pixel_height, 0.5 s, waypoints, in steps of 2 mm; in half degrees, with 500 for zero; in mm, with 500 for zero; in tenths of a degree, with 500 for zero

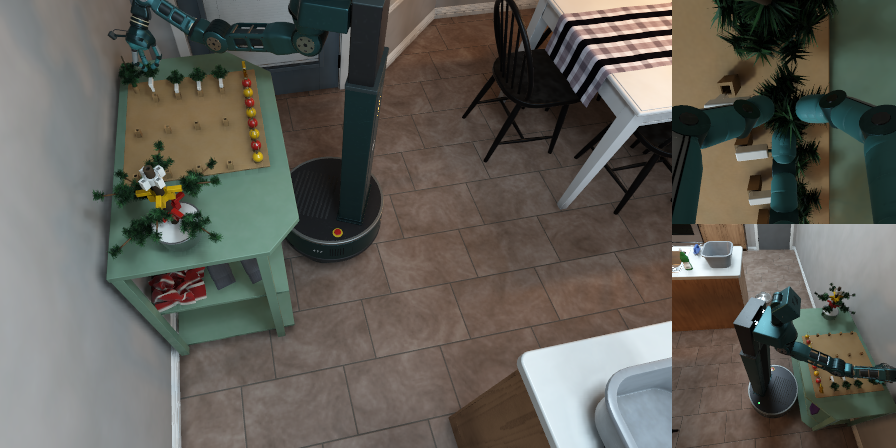R -677 1106 1382, -10 100 -2, 41 6 91, 19, tips 0 -17 152, 16 9 150, -15 8 152. Base. Camera 2048, 2 85 53, 100 -2 0

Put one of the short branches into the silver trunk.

R135035532500500500485t500511495i491493495m511490493 B500500500
